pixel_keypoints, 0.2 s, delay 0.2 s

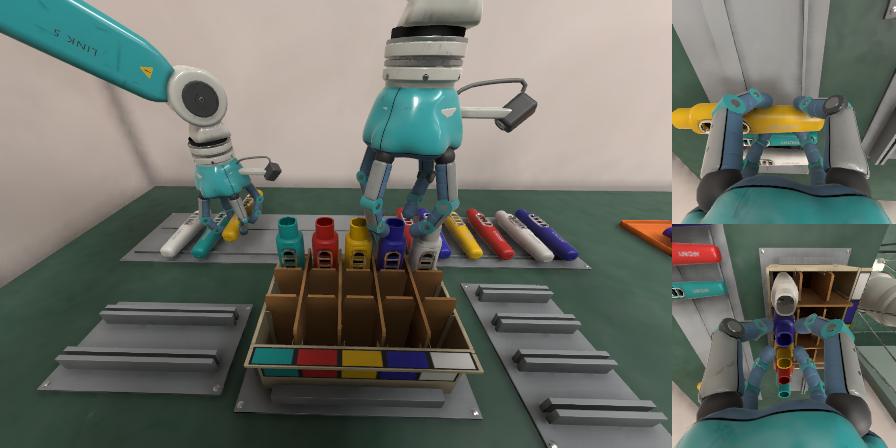R 67 -7 264, -1 84 54, -72 37 -58, 36, tips 0 -25 123, 24 0 122, 0 24 123, -24 0 122. L -183 -1 449, 3 79 61, 65 45 -62, 35, tips 0 23 122, 26 0 122, 0 -26 122, -24 0 122. Base. Head 0 34. Camera 305, 0 -83 -56

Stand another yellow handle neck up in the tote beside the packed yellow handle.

R620173612605381443570361426t500498500i502500501m500503500r497500501 L386362254432473354426451345t500485493i478500490m500522490r522500490
